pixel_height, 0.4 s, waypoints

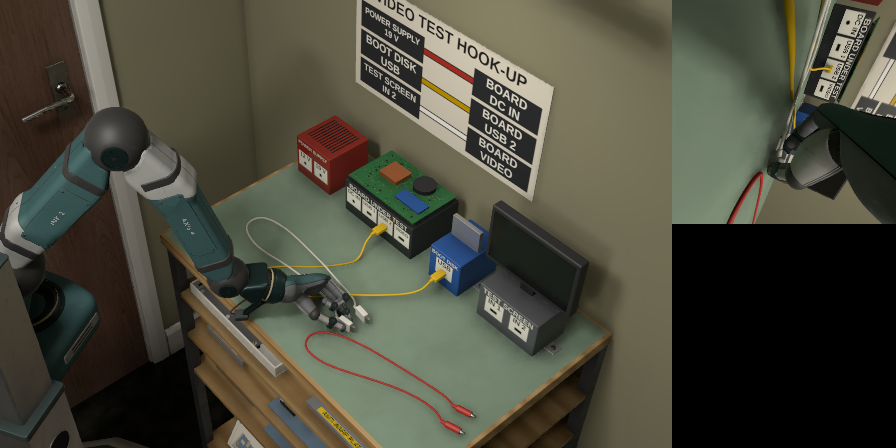R 10 1367 1150, 72 48 -51, 57 0 82, 0, tips 15 35 124, 16 56 125, 7 44 69. Base. Camera 1382, 0 70 72, 100 0 0

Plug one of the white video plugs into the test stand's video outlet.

R343308044498499503501t502512496i502488495m500500496 B500500500
